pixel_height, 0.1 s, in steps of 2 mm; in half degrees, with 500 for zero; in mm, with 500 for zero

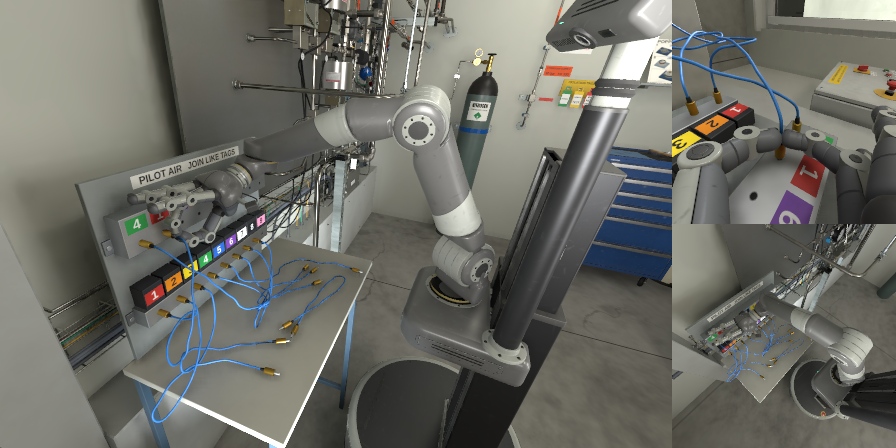R -314 321 551, -50 46 -74, -15 -88 -44, 0, tips 0 -15 159, 30 107 170, 0 7 162, -30 104 173. Camera 1353, 3 45 89, 100 -6 0

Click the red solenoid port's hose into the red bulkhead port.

R172231517500502501500t500518488i500494504m500472479r500505497
